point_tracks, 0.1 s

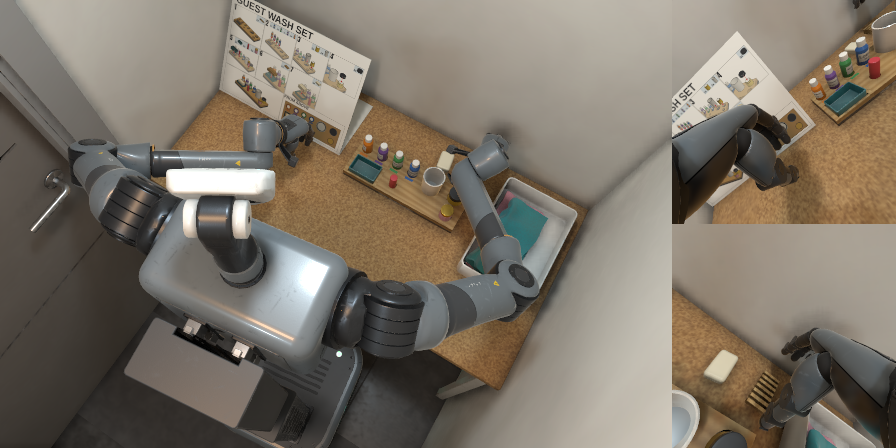R 382 -165 1462, -1 37 93, 51 -80 32, 92, tips 17 -7 123, 28 100 125, 6 102 125, -17 101 121. L -97 -200 1447, 0 36 93, -58 76 -30, 36, tips 17 -20 124, 26 -72 125, 6 -73 125, -15 -73 121. Base. Camera 1408, 0 -36 -93
0: (492.4, 136.9, 1.351)
1: (470.9, 176.7, 1.444)
2: (488.9, 144.3, 1.480)
3: (0.017, -0.007, 0.123)
4: (0.028, 0.100, 0.125)
5: (0.006, 0.102, 0.125)
6: (-0.017, 0.101, 0.121)
10: (294.8, 121.7, 1.335)
11: (291.3, 154.0, 1.439)
12: (304.1, 138.7, 1.456)
13: (0.017, -0.020, 0.124)
14: (0.026, -0.072, 0.125)
15: (0.006, -0.073, 0.125)
16: (-0.015, -0.073, 0.121)
base: (0.000, 0.000, 0.000)

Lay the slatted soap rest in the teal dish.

0: (493.1, 142.0, 1.374)
1: (471.2, 180.3, 1.468)
2: (490.5, 149.0, 1.503)
3: (0.017, -0.008, 0.123)
4: (0.029, 0.100, 0.125)
5: (0.006, 0.101, 0.125)
10: (294.8, 121.7, 1.336)
11: (291.3, 154.0, 1.439)
12: (304.0, 138.7, 1.456)
13: (0.017, -0.021, 0.124)
